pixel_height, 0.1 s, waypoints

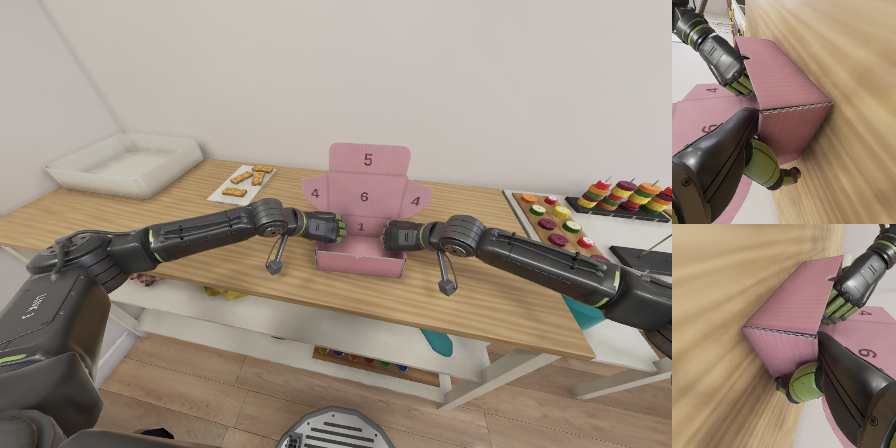R 173 473 423, 20 74 64, -98 13 17, 7, tips 14 37 123, 21 58 124, 4 60 124, -12 57 122, -28 58 109. L -32 463 450, 1 73 68, -99 -9 11, 53, tips 15 -13 124, 21 -80 126, 4 -81 125, -12 -81 122, -28 -83 109. Base. Head 8 43. Camera 495, 0 68 73, 100 0 0

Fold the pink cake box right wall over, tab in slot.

R396243020503499500493t502505498i500498499m500499499r500499500l500501500 L324234032500501500501t500501500i500500500m500500500r500500500l500499500 B500499500 E495499
